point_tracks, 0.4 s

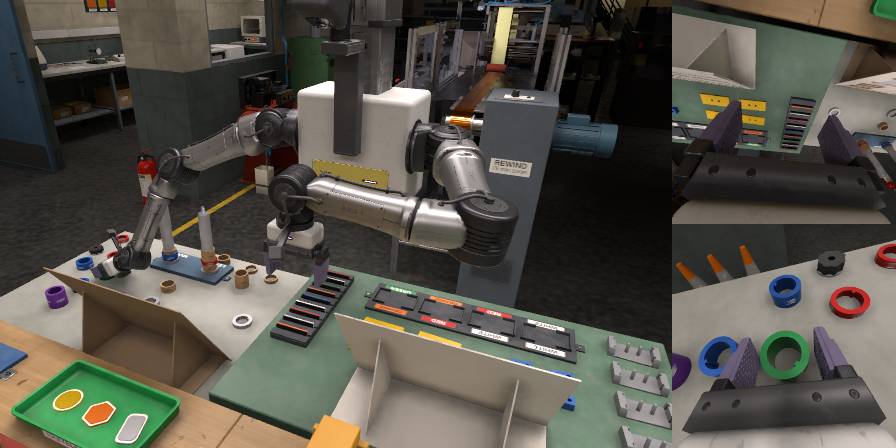R -781 145 1558, -82 21 53, 43 -39 81, 68. L -77 92 895, -2 90 44, -91 -20 37, 94. Base. Camera 865, 2 -90 -44
0: (124.8, 259.9, 1.494)
1: (93.4, 272.1, 1.522)
2: (115.0, 260.0, 1.594)
10: (294.0, 214.3, 0.842)
11: (270.3, 263.4, 0.916)
12: (321.7, 277.2, 0.874)
base: (0.000, 0.000, 0.000)

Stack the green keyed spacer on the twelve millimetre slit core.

0: (124.9, 259.8, 1.494)
1: (96.8, 270.1, 1.533)
2: (112.0, 261.5, 1.583)
